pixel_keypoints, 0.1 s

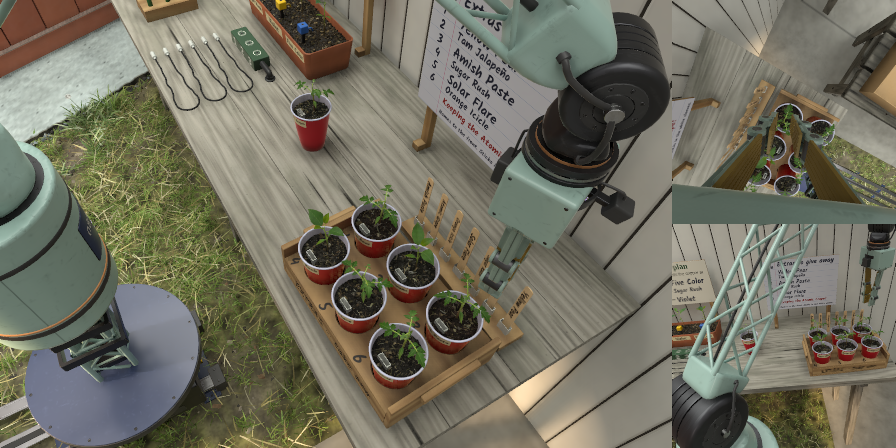R 236 72 719, -2 60 80, -64 61 -47, 26. Base. Camera 1672, 1 -59 -80

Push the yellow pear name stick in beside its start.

R720489538701549529681575536 B500500500
